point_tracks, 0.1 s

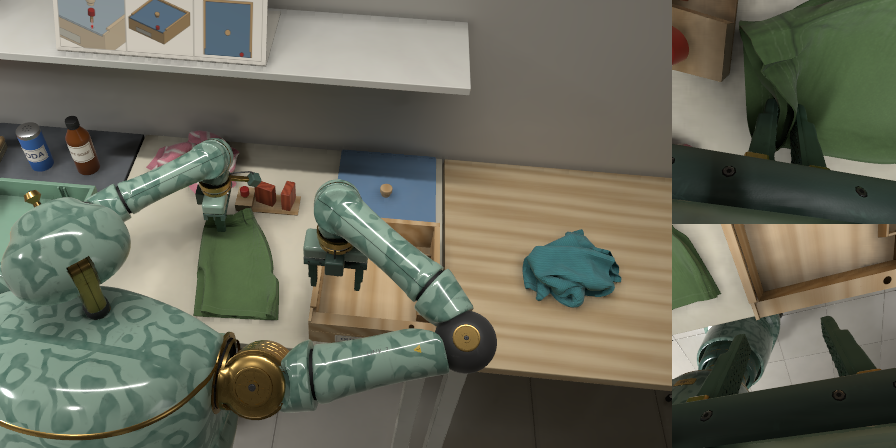R 0 105 1244, -2 64 77, 99 10 -6, 70. L -265 -2 1560, -2 65 76, -4 76 -65, 14. Base. Camera 1213, 2 -64 -77
0: (336.0, 239.7, 1.152)
1: (310.8, 277.5, 1.247)
2: (358.9, 282.3, 1.242)
10: (215.2, 186.6, 1.468)
11: (219.9, 227.7, 1.549)
12: (222.1, 216.7, 1.571)
base: (0.000, 0.000, 0.000)

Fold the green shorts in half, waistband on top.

0: (336.0, 239.6, 1.152)
1: (310.9, 277.4, 1.247)
2: (358.9, 282.3, 1.242)
10: (215.1, 188.0, 1.468)
11: (220.1, 227.5, 1.552)
12: (221.8, 218.7, 1.569)
